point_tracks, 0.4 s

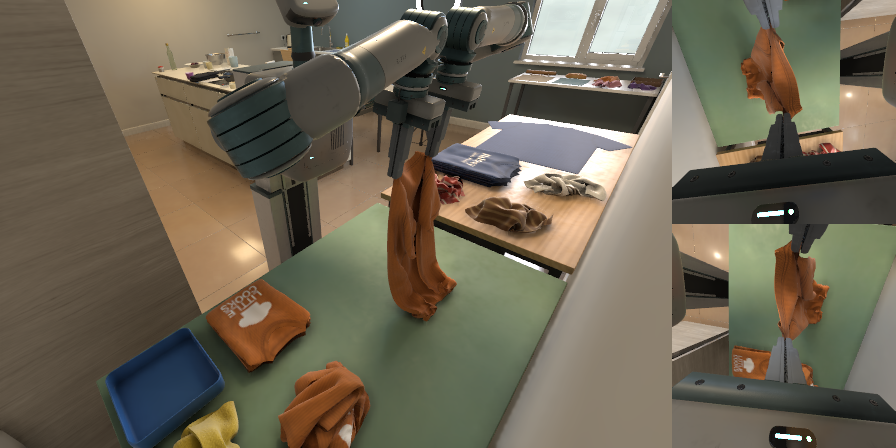R 131 -116 681, -4 77 63, 72 47 -52, 2. L 240 -184 770, -4 77 63, -72 -46 52, 2. Base. Camera 699, -4 -82 -57
0: (404.3, 116.6, 0.605)
1: (390.2, 168.5, 0.687)
2: (398.3, 172.2, 0.675)
10: (443.6, 100.4, 0.694)
11: (427.2, 148.2, 0.775)
12: (434.9, 151.1, 0.764)
base: (0.000, 0.000, 0.000)

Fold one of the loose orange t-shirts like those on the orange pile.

0: (404.7, 75.4, 0.568)
1: (389.2, 135.3, 0.650)
2: (396.9, 138.5, 0.640)
10: (445.6, 64.4, 0.657)
11: (427.7, 118.3, 0.739)
12: (435.1, 120.8, 0.729)
